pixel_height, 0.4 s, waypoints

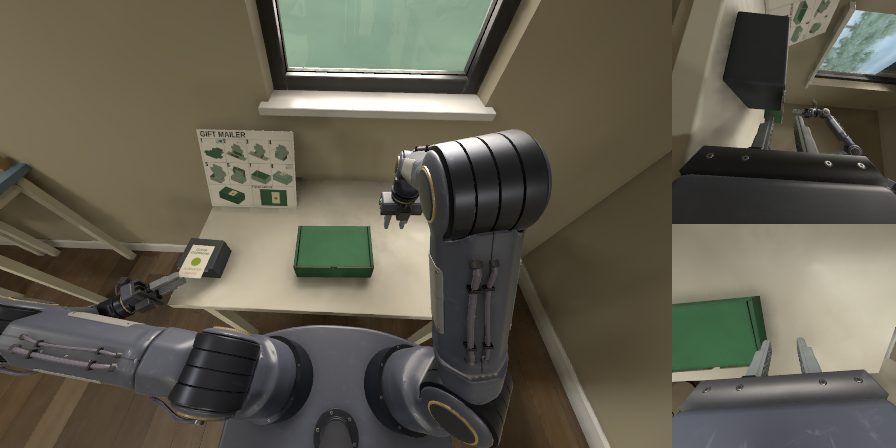R 178 571 412, 0 100 0, 100 0 -1, 36. L -484 672 277, 84 0 54, 0 -100 0, 28. Base. Head 3 54. Camera 750, 0 81 59, 100 0 0

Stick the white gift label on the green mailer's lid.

R393223179 L184275077500500500500 B500500500 E500500
